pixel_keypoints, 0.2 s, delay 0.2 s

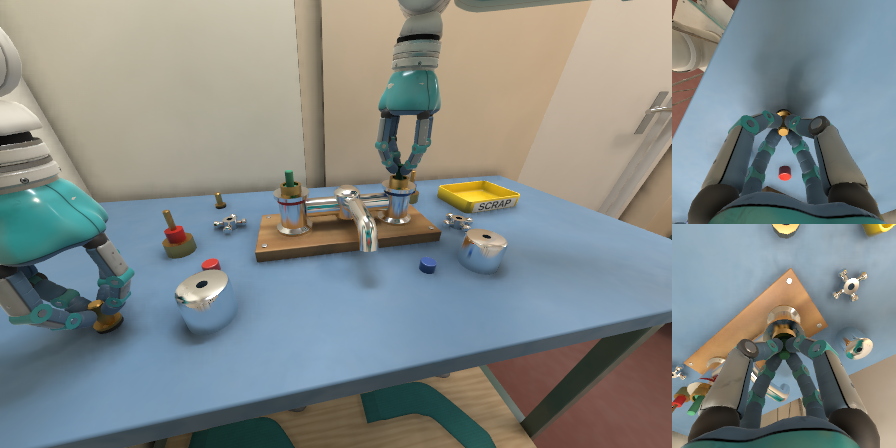R 106 -96 365, 1 87 49, 31 47 -83, 10, tips 0 -11 123, 12 0 124, 0 12 124, -12 0 123. L -244 81 226, -1 87 49, -99 5 -10, 10, tips 0 11 124, 12 0 123, 0 -13 124, -12 0 124. Base. Camera 216, 0 -87 -50

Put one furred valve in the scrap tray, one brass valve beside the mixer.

R576271489561402480568406502t500520486i471500479m500471479r528500480 L173441489246613494268610489t500479486i472500480m500529479r530500479 B500500500
